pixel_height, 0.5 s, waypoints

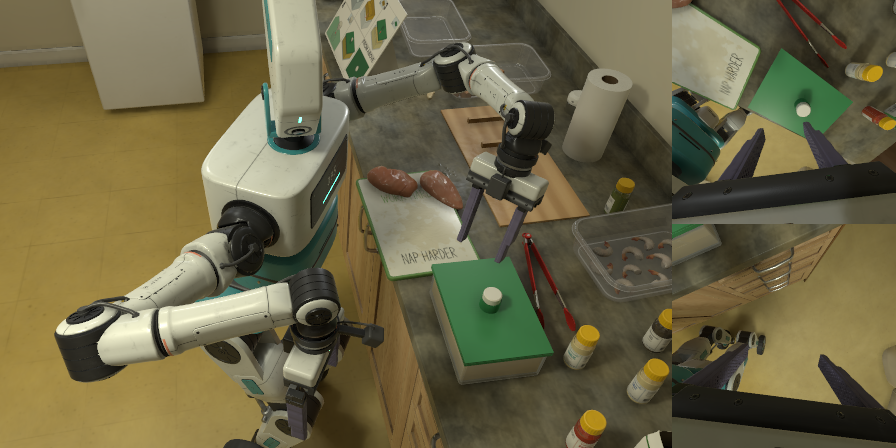R -16 889 486, 0 100 0, -34 0 -94, 128. L 292 826 765, -16 97 -20, 76 -1 -64, 70. Base. Camera 1048, 1 71 70, 100 -2 0

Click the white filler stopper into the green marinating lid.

R315393159 L475238226501500501500 B500500500
